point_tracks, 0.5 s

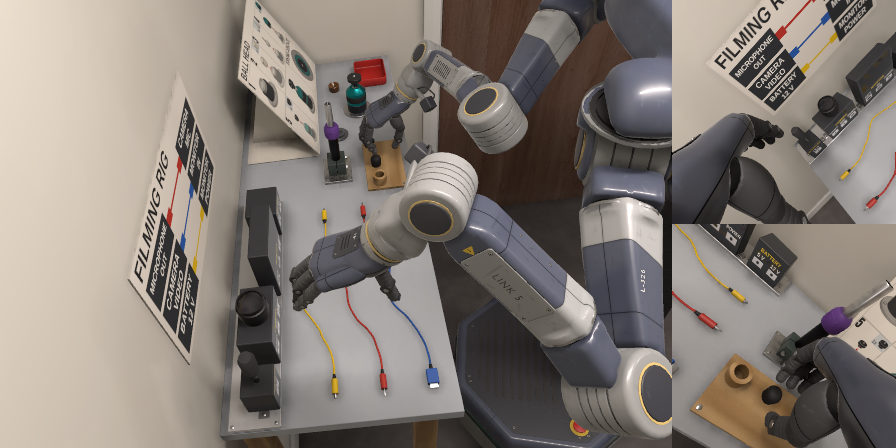R 116 -188 1303, 11 65 75, -99 16 1, 35, tips 15 22 124, 21 72 125, 4 72 126, -13 72 122, -27 75 110. L 17 87 722, 12 64 76, 98 7 -21, 96, tips 15 12 123, 21 -106 124, 4 -106 125, -13 -107 122, -28 -104 102. Base. Camera 954, -12 -64 -76
0: (380.7, 104.2, 1.213)
1: (394.5, 142.9, 1.303)
2: (371.7, 146.5, 1.304)
3: (0.015, 0.022, 0.124)
4: (0.021, 0.072, 0.125)
5: (0.004, 0.072, 0.126)
6: (-0.013, 0.072, 0.122)
7: (-0.027, 0.075, 0.110)
10: (337.8, 231.8, 0.631)
11: (391.6, 292.8, 0.710)
12: (306.0, 284.8, 0.734)
13: (0.015, 0.012, 0.123)
14: (0.021, -0.106, 0.124)
15: (0.004, -0.106, 0.125)
16: (-0.013, -0.107, 0.122)
17: (-0.028, -0.104, 0.102)
base: (0.000, 0.000, 0.000)

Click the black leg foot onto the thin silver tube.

0: (369.9, 102.4, 1.220)
1: (385.0, 140.8, 1.310)
2: (362.1, 144.6, 1.312)
3: (0.015, 0.021, 0.125)
4: (0.022, 0.071, 0.125)
5: (0.004, 0.073, 0.126)
7: (-0.027, 0.074, 0.110)
10: (337.7, 231.5, 0.631)
11: (391.4, 292.6, 0.710)
12: (305.8, 284.6, 0.734)
